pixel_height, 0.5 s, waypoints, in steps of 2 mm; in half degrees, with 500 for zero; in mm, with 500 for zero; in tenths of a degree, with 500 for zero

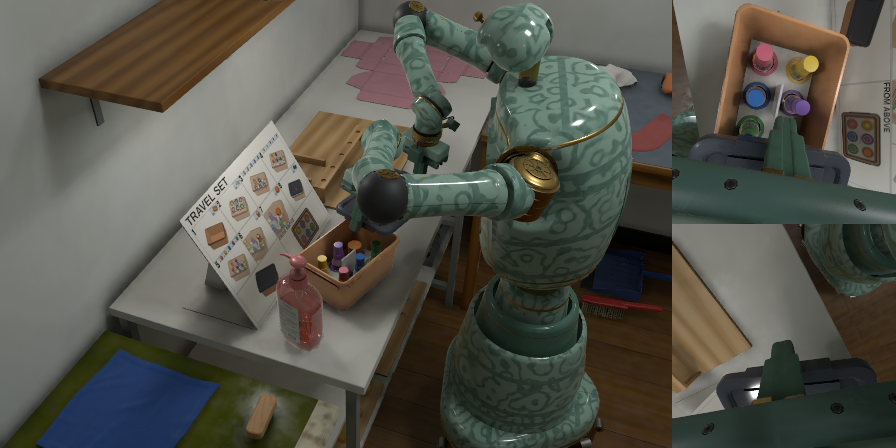R 187 975 1375, -7 99 8, 76 11 -65, 0. L 29 968 1189, -28 95 -17, -75 -11 65, 0. Base. Camera 1898, -1 63 78, 100 2 0

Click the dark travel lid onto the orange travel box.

R401191460499500501501 L339238464501500499500 B500500500
